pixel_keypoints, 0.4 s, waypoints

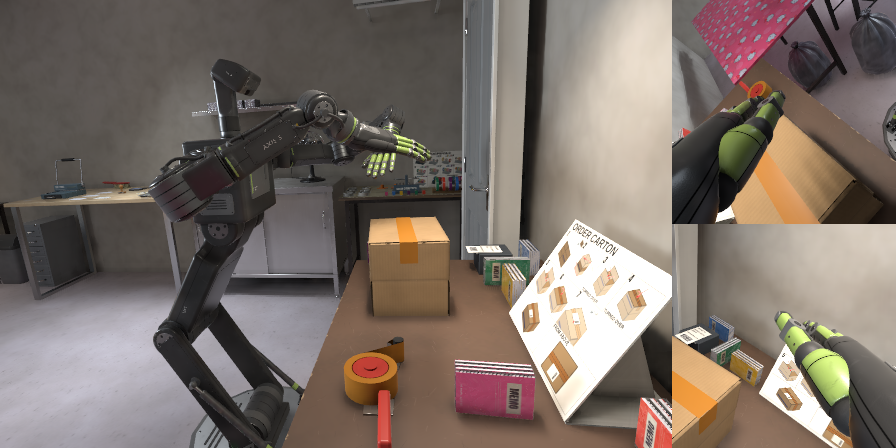R 105 -114 892, 23 74 63, 94 -33 4, 31, tips 63 100 74, 27 143 98, 4 151 104, -17 143 99, -40 123 85. L 153 -155 1335, 6 97 23, 40 -24 88, 30, tips 55 -104 74, 27 -144 97, 4 -153 102, -18 -145 97, -40 -121 88. Base. Camera 528, -7 -97 -23

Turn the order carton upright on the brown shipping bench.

R536357505535431510554422508t493503500i500501499m500502499r499502498l500500500 L545376506546430506542431497i500500500m500500501r500500500l500498497 B500500500
